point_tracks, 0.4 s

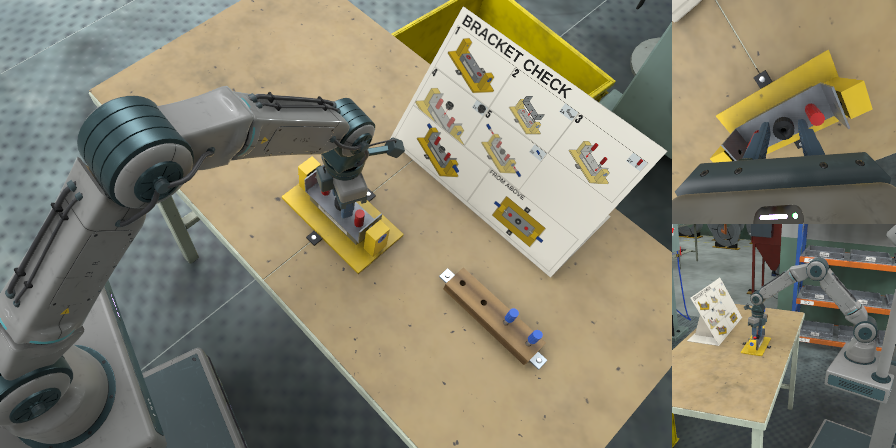R 12 -43 1097, -1 46 89, 31 84 -44, 40. Base. Camera 1013, 2 -47 -88
0: (343.3, 164.2, 0.991)
1: (336.5, 186.7, 1.110)
2: (346.7, 213.3, 1.084)
base: (0.000, 0.000, 0.000)

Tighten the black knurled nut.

0: (343.3, 163.7, 0.991)
1: (339.9, 195.0, 1.102)
2: (343.3, 203.9, 1.093)
